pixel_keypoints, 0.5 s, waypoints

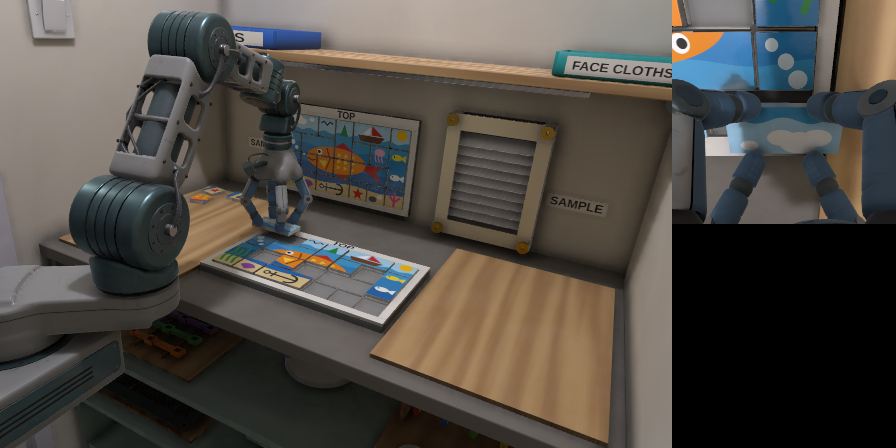R -131 -12 1080, -6 93 37, -28 -37 88, 56, tips 0 -38 156, 38 0 156, 0 37 156, -36 0 156. Base. Camera 455, 6 -93 -37

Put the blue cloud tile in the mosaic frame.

R450418489451506495446490484t500512496i479500492m500479492r520500492 B500500500
